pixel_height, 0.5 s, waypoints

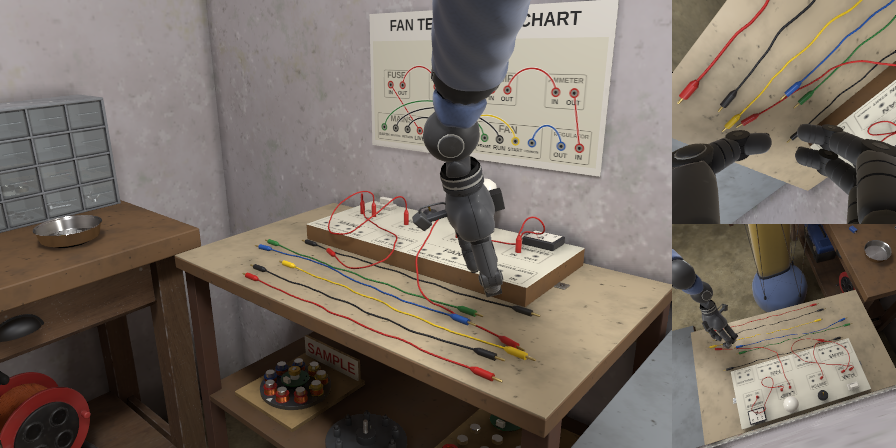R 227 393 872, 28 93 24, -1 -25 97, 28, tips 0 -26 159, 15 24 160, -15 25 160. Base. Camera 496, -1 32 95, 100 4 0

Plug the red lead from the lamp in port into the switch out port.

R499295079487574527501t500500500i500500500m500500500 B500500500
